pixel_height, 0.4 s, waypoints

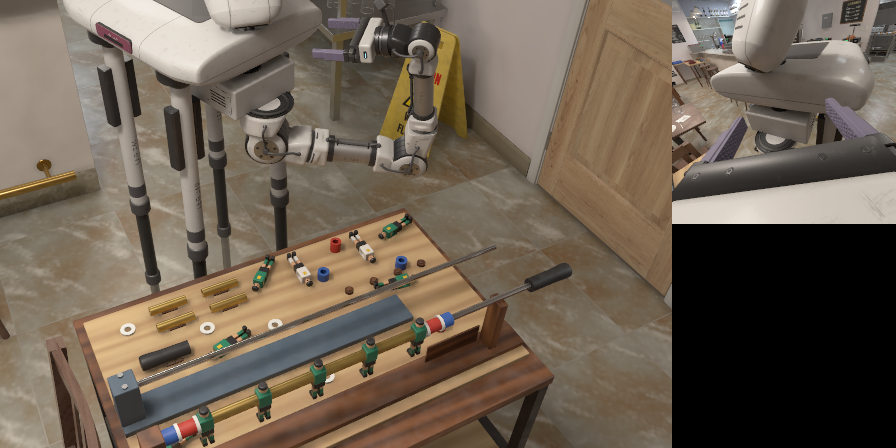R 9 827 1514, -95 15 29, 27 -11 96, 110. Base. Camera 1371, 3 68 74, 100 -4 0

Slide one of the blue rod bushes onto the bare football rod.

R334103463505440486500 B500500500
